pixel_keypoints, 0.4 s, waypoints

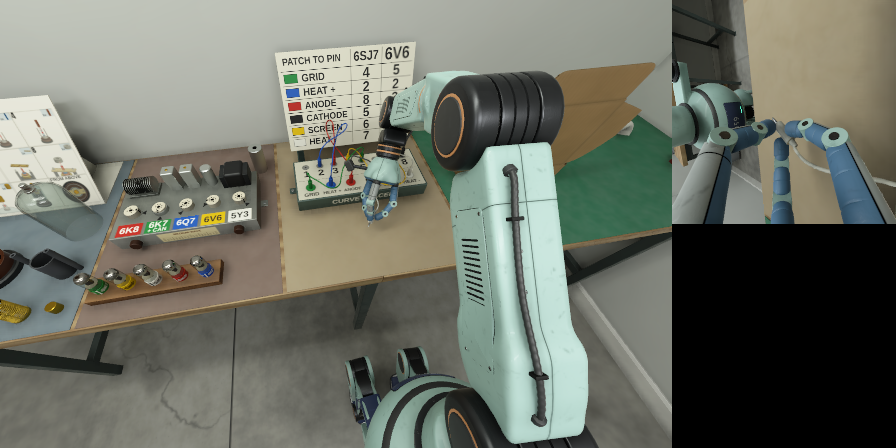R 99 -25 680, -19 94 29, 43 -18 89, 13, tips 0 -19 147, 12 3 145, -12 3 145. Base. Head -10 56. Camera 621, 0 -56 -83

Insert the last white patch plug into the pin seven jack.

R549374437550442512554436483t500500501i490499495m511499494
